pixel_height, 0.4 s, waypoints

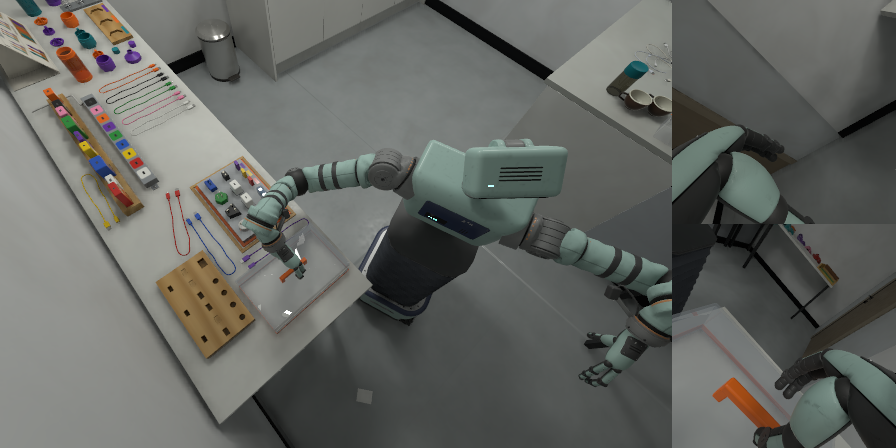R -76 887 288, 0 100 0, 69 0 -73, 40, tips 13 13 104, 20 66 105, 6 66 105. L 609 713 35, 0 100 0, 47 0 88, 81, tips 13 10 103, 18 -89 104, 3 -90 105. Base. Camera 1019, 5 90 44, 100 -6 0

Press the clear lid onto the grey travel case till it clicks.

R292266120500501500490t500505500i500495500m500495500 L588355307500500500500 B500500500
